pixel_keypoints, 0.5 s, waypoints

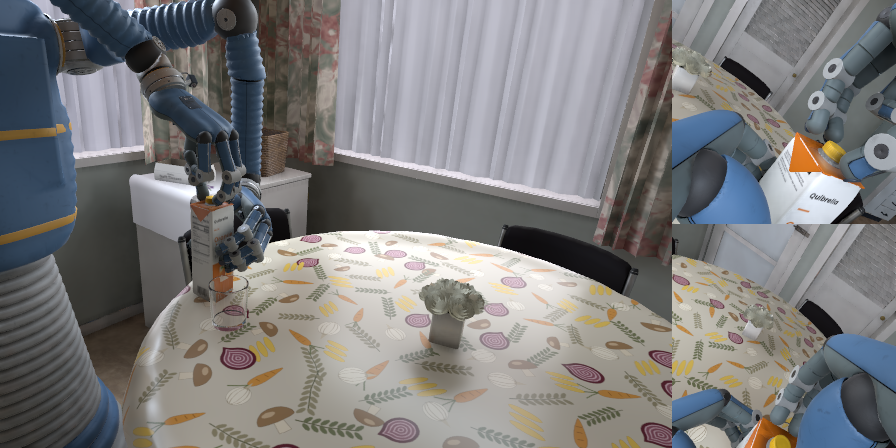R -265 -70 991, -1 95 31, 84 18 -51, 36, tips 26 44 198, 42 106 200, 11 105 199, -18 65 106. L -277 49 1028, -51 59 -62, -85 -21 49, 60, tips 27 -29 198, 37 -116 199, 7 -115 199, -22 -114 194. Camera 1282, 6 -94 -34

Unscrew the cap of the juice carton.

R374369502371448509383456492t500500500r500499500 L410485501366527497386537504t499461490i499522495m500508498r500505499
